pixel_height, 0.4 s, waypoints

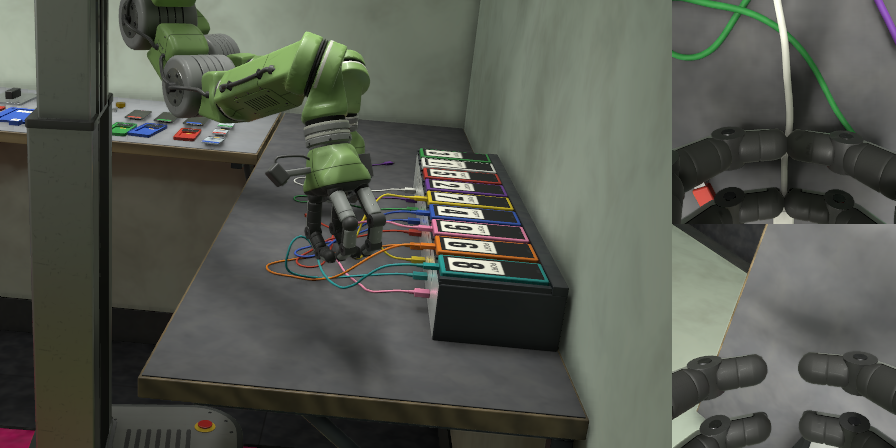R 49 394 1048, 24 91 -33, -40 40 82, 15, tips 18 -16 130, 18 16 131, -18 16 131, -18 -15 130. L 40 500 1656, 0 100 1, 99 0 11, 0, tips 18 8 131, 18 -6 131, -18 -7 130, -18 8 130. Base. Camera 523, 3 31 95, 100 -8 0

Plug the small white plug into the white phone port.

R349260129500500500501t500500500i500500500m500501500r500499500 L342170085498449500501t500496497i500506496m500506497r500494497
